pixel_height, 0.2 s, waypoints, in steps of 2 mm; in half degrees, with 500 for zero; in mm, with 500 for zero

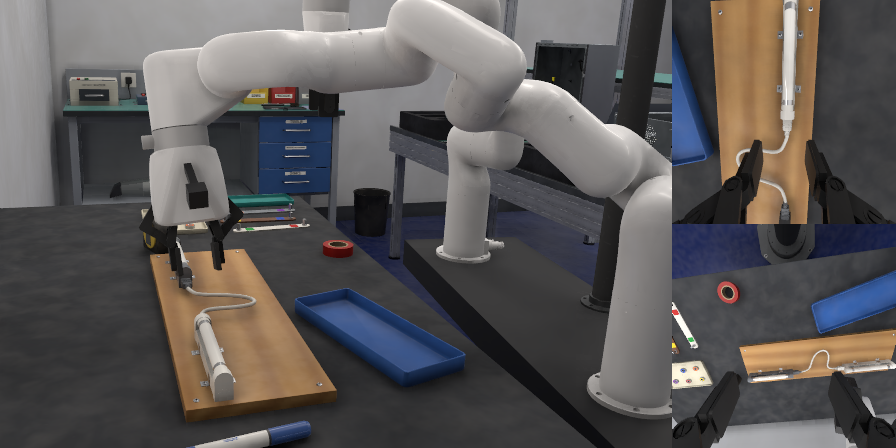R -18 116 1160, 0 100 0, 20 0 -98, 89. L -183 305 915, 16 96 -22, -94 8 -34, 45. Camera 1231, 1 27 96, 100 -4 0

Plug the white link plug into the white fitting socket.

done
